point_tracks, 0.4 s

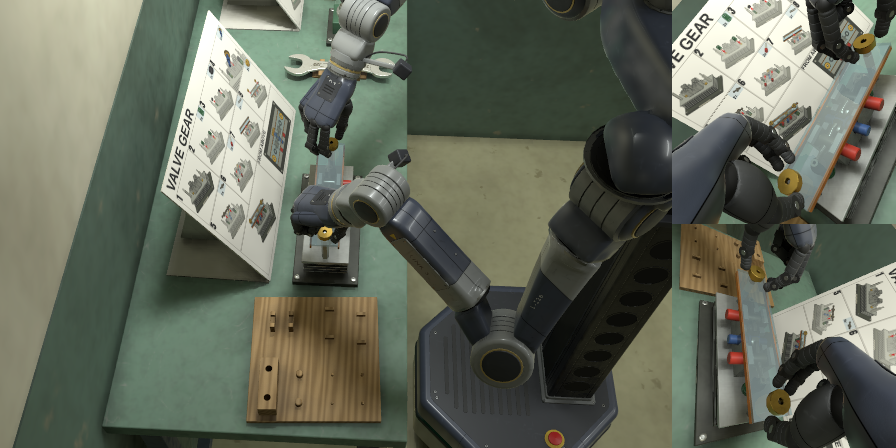R -9 -150 1400, 0 55 83, -61 66 -44, 29, tips 15 24 124, 24 68 125, 6 69 125, -10 40 65, -21 39 58. L -21 9 1292, 1 55 84, 81 48 -32, 30, tips 15 -24 125, 23 -69 126, 6 -69 125, -10 -40 65, -22 -39 59. Base. Camera 1217, 0 -56 -83
0: (329.8, 95.8, 1.300)
1: (338.5, 132.8, 1.411)
2: (322.0, 149.4, 1.390)
3: (0.015, 0.024, 0.124)
4: (0.024, 0.068, 0.125)
5: (0.006, 0.069, 0.125)
6: (-0.010, 0.040, 0.065)
7: (-0.021, 0.039, 0.058)
10: (321.0, 186.8, 1.191)
11: (334.7, 235.8, 1.284)
12: (310.6, 221.4, 1.300)
13: (0.015, -0.024, 0.125)
14: (0.023, -0.069, 0.126)
15: (0.006, -0.069, 0.125)
16: (-0.010, -0.040, 0.065)
17: (-0.022, -0.039, 0.059)
base: (0.000, 0.000, 0.000)

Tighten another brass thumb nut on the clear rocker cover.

0: (330.0, 95.5, 1.300)
1: (330.8, 131.1, 1.413)
2: (330.1, 151.5, 1.386)
3: (0.015, 0.025, 0.124)
5: (0.006, 0.068, 0.125)
6: (-0.010, 0.040, 0.066)
7: (-0.021, 0.039, 0.060)
10: (319.9, 187.2, 1.193)
11: (335.7, 229.2, 1.292)
12: (308.0, 229.6, 1.292)
13: (0.015, -0.026, 0.125)
15: (0.006, -0.068, 0.125)
